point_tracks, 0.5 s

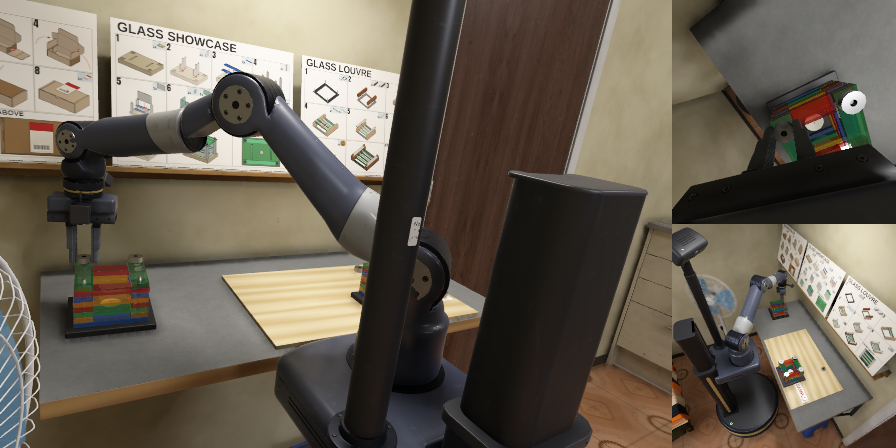R -489 62 884, -14 96 26, 94 4 34, 26. Base. Camera 463, 14 -96 -26
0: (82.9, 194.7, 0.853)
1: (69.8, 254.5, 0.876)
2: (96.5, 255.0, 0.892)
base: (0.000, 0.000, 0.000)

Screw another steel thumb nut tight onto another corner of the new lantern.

0: (82.9, 194.7, 0.853)
1: (78.4, 252.0, 0.893)
2: (87.5, 257.7, 0.873)
